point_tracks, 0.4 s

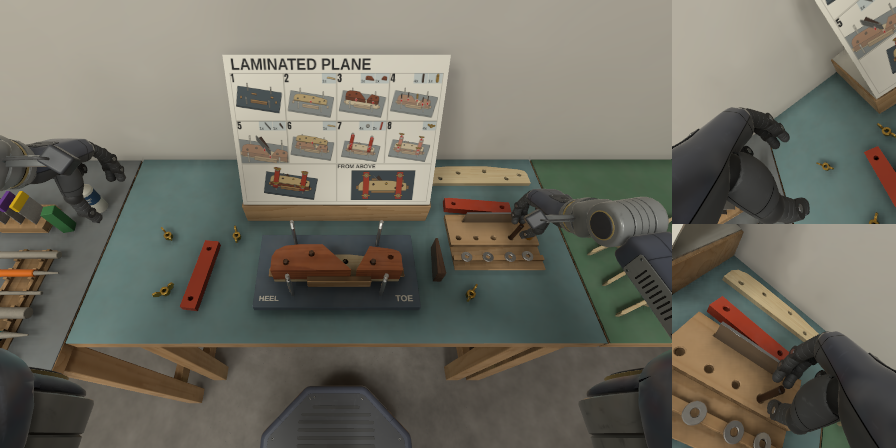R 401 5 708, 0 51 86, 1 -86 51, 19, tips 15 30 125, 23 63 125, 7 64 125, -10 40 66, -22 38 59. L -376 -48 534, 0 54 84, 0 84 -54, 67, tips 15 -6 125, 24 -88 125, 7 -88 126, -10 -41 66, -22 -39 60. Base. Head 0 57. Camera 666, 0 -54 -84
0: (552.9, 192.4, 0.605)
1: (523.9, 233.2, 0.698)
2: (518.8, 217.6, 0.718)
3: (0.015, 0.030, 0.125)
4: (0.023, 0.063, 0.125)
5: (0.007, 0.064, 0.125)
6: (-0.010, 0.040, 0.066)
7: (-0.022, 0.038, 0.059)
10: (49.7, 137.3, 0.433)
11: (93.0, 215.6, 0.511)
12: (113.3, 172.9, 0.558)
13: (0.015, -0.006, 0.125)
14: (0.024, -0.088, 0.125)
15: (0.007, -0.088, 0.126)
16: (-0.010, -0.041, 0.066)
17: (-0.022, -0.039, 0.060)
base: (0.000, 0.000, 0.000)
head: (0.002, 0.999)

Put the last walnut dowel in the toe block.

0: (553.0, 192.9, 0.606)
1: (523.0, 230.5, 0.703)
2: (519.9, 220.9, 0.715)
3: (0.015, 0.039, 0.125)
4: (0.023, 0.056, 0.126)
5: (0.007, 0.056, 0.125)
6: (-0.010, 0.040, 0.065)
7: (-0.021, 0.039, 0.059)
10: (49.7, 137.2, 0.433)
11: (93.0, 215.5, 0.511)
12: (113.4, 172.9, 0.558)
13: (0.015, -0.005, 0.125)
15: (0.006, -0.088, 0.126)
17: (-0.021, -0.039, 0.059)
